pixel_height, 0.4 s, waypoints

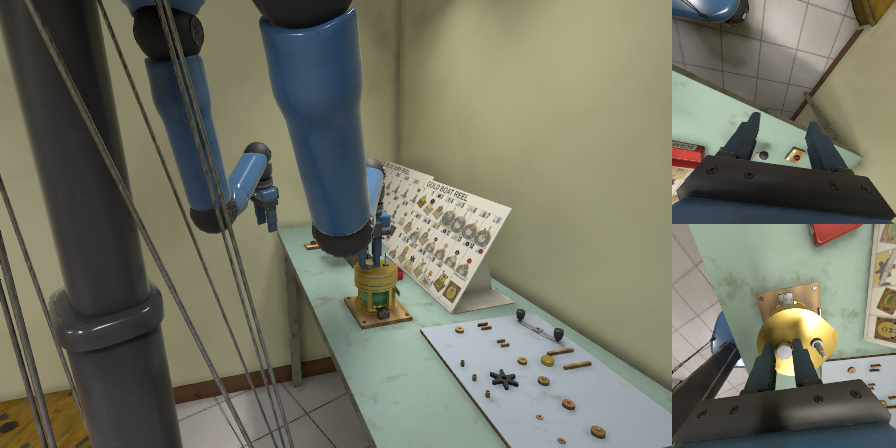R 72 386 923, 0 100 0, 96 0 27, 26. L -227 364 1198, 2 99 14, -59 -10 80, 64. Base. Camera 527, -1 30 96, 100 3 0

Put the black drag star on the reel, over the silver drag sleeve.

R368255155500500500500 L266223163500500500500 B500500500
